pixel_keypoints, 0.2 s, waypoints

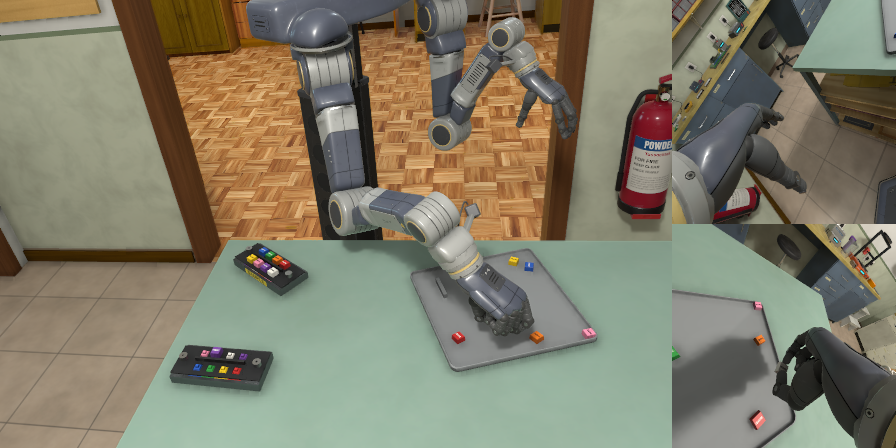R 279 180 978, 12 83 55, 83 22 -51, 4, tips 18 32 107, 18 59 108, 7 44 64, -10 41 57, -22 41 51. L 495 -230 1382, 12 82 56, -72 -31 62, 96, tips 15 12 123, 21 -106 124, 4 -106 125, -13 -107 122, -28 -104 102. Base. Camera 775, -12 -82 -55

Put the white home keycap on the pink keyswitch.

R628568500622647500632654501t500506497i501493497m500501499r500501499l500501499 L708284500682348500727363500 B500500500
